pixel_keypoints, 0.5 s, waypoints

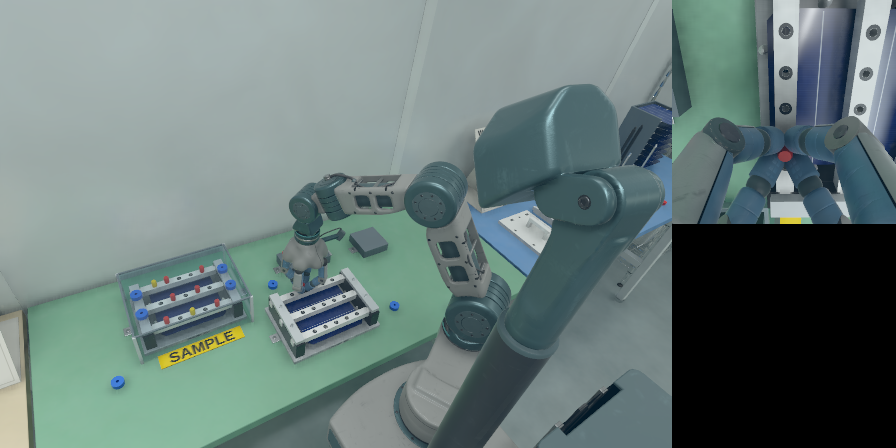R -85 154 1103, -10 77 63, -25 59 -76, 8, tips 0 -12 157, 13 0 157, 0 14 158, -13 0 157. Base. Camera 921, 10 -76 -64

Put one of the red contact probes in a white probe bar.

R468541503467586502465594507t500502499i496500498m500496498r504500498 B500500500
